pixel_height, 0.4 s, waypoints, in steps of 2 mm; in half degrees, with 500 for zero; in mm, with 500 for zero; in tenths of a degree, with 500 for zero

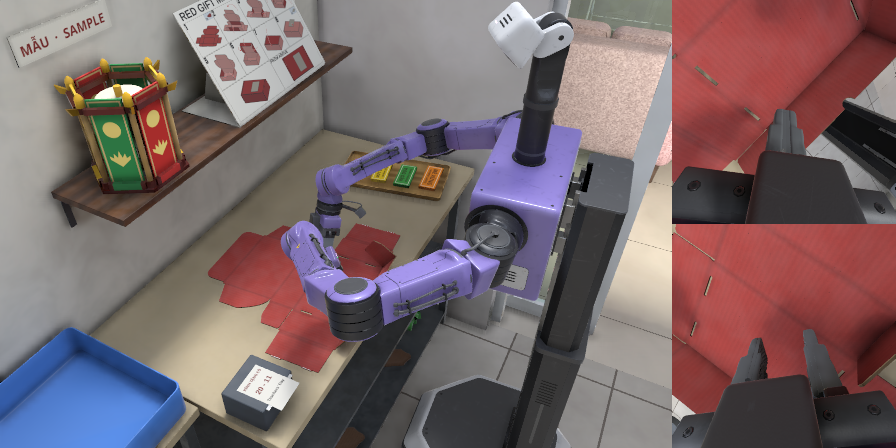R -74 1073 1194, -17 93 -32, -29 26 92, 40. L -42 1037 1038, 30 92 26, 91 -35 20, 0. Base. Camera 1947, -2 63 78, 100 3 0

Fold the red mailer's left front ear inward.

R329262432516442520500 L346306455478439504500 B500500500
